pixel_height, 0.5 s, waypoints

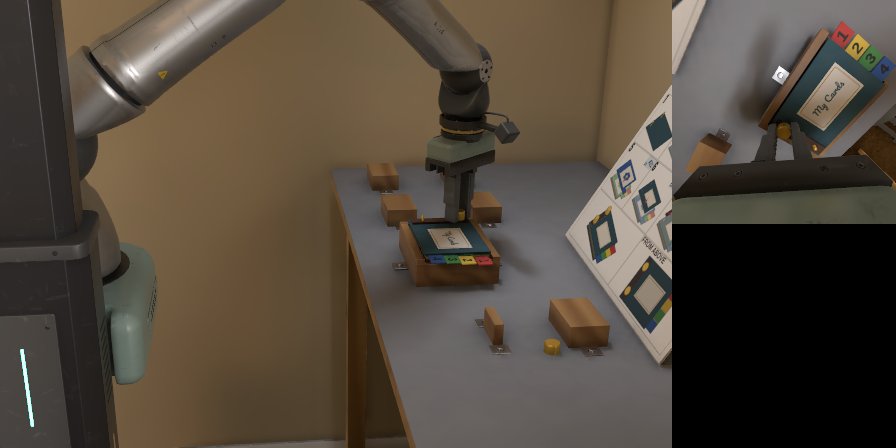R 188 471 1303, 0 100 0, -72 0 -70, 19. Base. Camera 535, 0 35 94, 100 0 0

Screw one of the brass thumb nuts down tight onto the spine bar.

R456211065499625500492 B500500500
